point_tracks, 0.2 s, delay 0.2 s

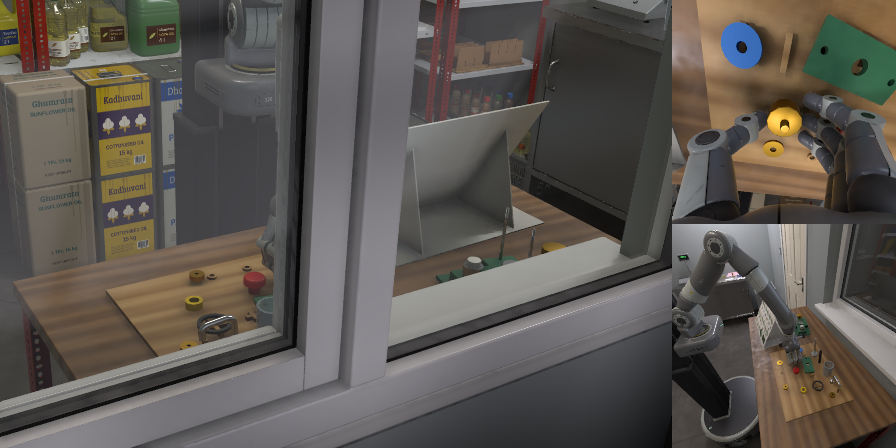R -62 75 1666, -5 90 43, -76 24 -61, 44, tips 0 -34 175, 30 33 177, 0 34 178, -30 33 177. Base. Camera 1641, 6 -90 -43
0: (303.6, 204.2, 1.615)
1: (314.8, 259.6, 1.686)
2: (287.2, 269.2, 1.647)
3: (0.000, -0.034, 0.175)
4: (0.030, 0.033, 0.177)
5: (0.000, 0.034, 0.178)
6: (-0.030, 0.033, 0.177)
base: (0.000, 0.000, 0.000)

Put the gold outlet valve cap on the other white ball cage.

0: (303.8, 202.1, 1.613)
1: (311.2, 258.9, 1.679)
2: (291.3, 265.8, 1.650)
3: (0.000, -0.020, 0.172)
4: (0.030, 0.023, 0.176)
5: (0.000, 0.022, 0.176)
6: (-0.030, 0.023, 0.176)
